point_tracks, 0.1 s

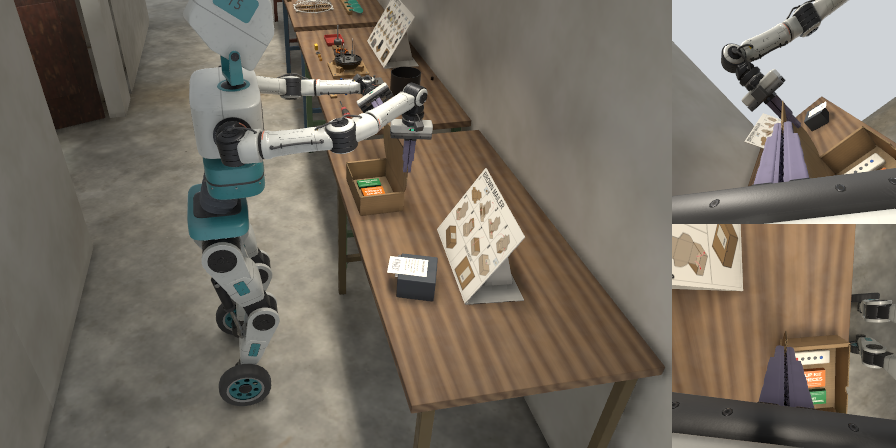R 235 -186 1964, -2 81 59, -100 -4 1, 2. L 171 -385 2103, 18 59 -79, -83 53 20, 2. Base. Camera 2039, -1 -80 -60
0: (409.5, 134.2, 1.893)
1: (409.4, 166.8, 1.964)
2: (402.7, 166.6, 1.964)
10: (375.2, 100.2, 2.197)
11: (380.7, 116.2, 2.105)
12: (385.9, 112.7, 2.100)
base: (0.000, 0.000, 0.000)

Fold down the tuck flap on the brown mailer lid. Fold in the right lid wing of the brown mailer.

0: (408.2, 134.0, 1.894)
1: (408.1, 166.9, 1.964)
2: (400.9, 166.2, 1.966)
10: (371.6, 104.0, 2.204)
11: (377.3, 121.0, 2.114)
12: (381.5, 115.7, 2.105)
